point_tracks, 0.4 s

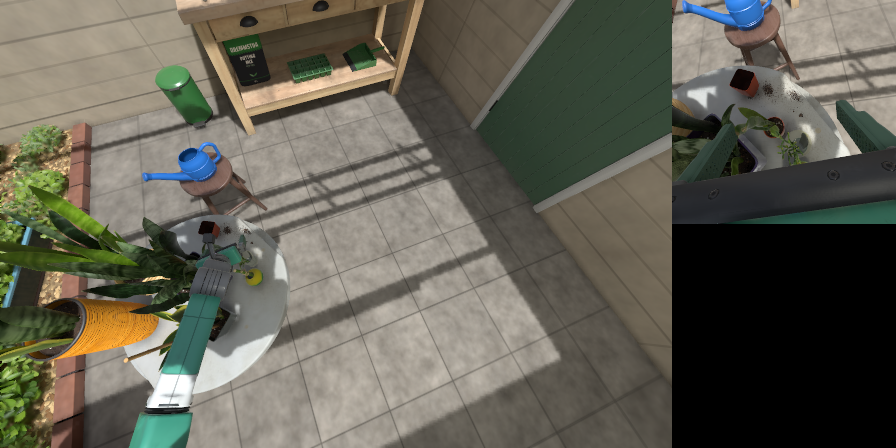R -367 72 743, -29 -33 90, 91 -39 15, 110. Camera 1528, 0 -36 -93
0: (217.7, 262.5, 0.635)
1: (204.8, 252.8, 0.733)
2: (243.2, 236.9, 0.752)

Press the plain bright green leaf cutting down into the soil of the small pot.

0: (217.4, 261.7, 0.635)
1: (204.4, 252.2, 0.733)
2: (242.9, 236.2, 0.752)
